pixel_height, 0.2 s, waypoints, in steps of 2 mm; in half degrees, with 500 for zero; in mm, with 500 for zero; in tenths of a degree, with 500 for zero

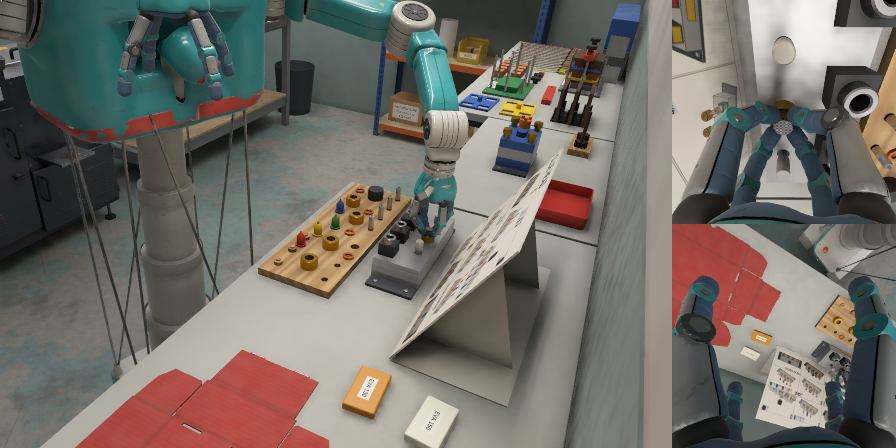R -182 193 676, 0 100 0, 68 0 73, 126, tips 0 -73 123, 72 0 123, 0 72 123, -72 0 123. L 223 558 965, 0 100 0, -95 0 -32, 13, tips 0 14 122, 14 0 123, 0 -13 123, -13 0 123. Base. Camera 1434, 3 50 87, 100 -6 0

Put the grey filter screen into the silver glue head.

R179076621 L428228438500500500488t500498499i496500498m500504498r503500498 B500500500
